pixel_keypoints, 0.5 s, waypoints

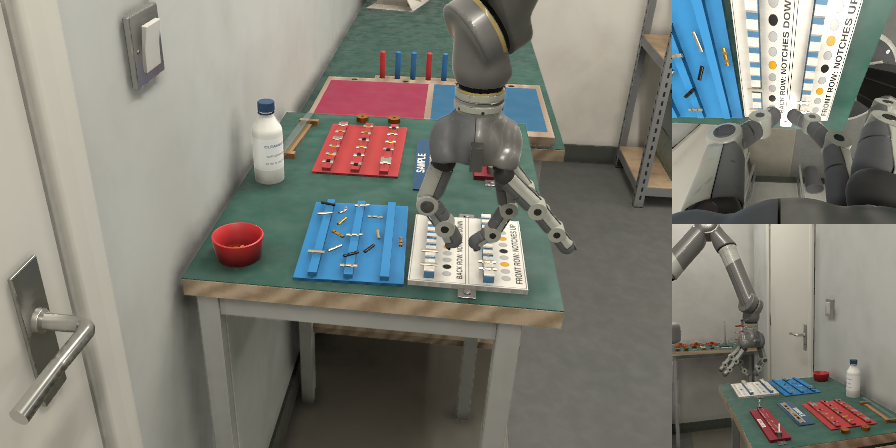R 173 13 938, 0 87 49, 99 7 -13, 8, tips 0 -17 176, 30 118 163, 0 15 178, -30 124 157. Base. Camera 536, -1 -87 -49

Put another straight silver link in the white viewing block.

R514391504501513503525515504t500500500i500506494r500500500 B500500500
